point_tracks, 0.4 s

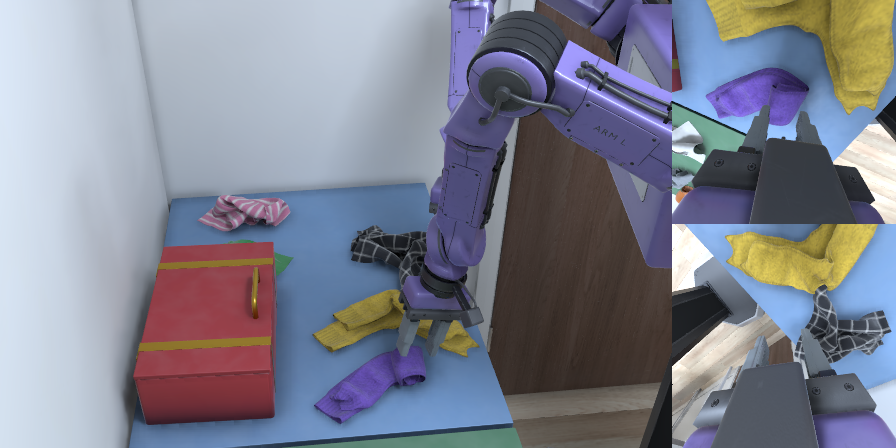R 214 38 1292, 2 82 57, -92 -21 33, 48. L 131 195 1170, -22 83 51, 95 6 31, 40. Base. Camera 890, -2 -82 -57
0: (460.6, 187.1, 1.223)
1: (474.1, 248.4, 1.281)
2: (436.6, 240.1, 1.303)
10: (438.2, 285.5, 1.109)
11: (433.5, 344.5, 1.179)
12: (399.6, 344.1, 1.161)
base: (0.000, 0.000, 0.000)

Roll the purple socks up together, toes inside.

0: (460.4, 186.9, 1.223)
1: (474.0, 248.3, 1.281)
2: (436.6, 240.0, 1.303)
10: (444.5, 295.0, 1.121)
11: (435.6, 353.2, 1.190)
12: (401.7, 349.2, 1.175)
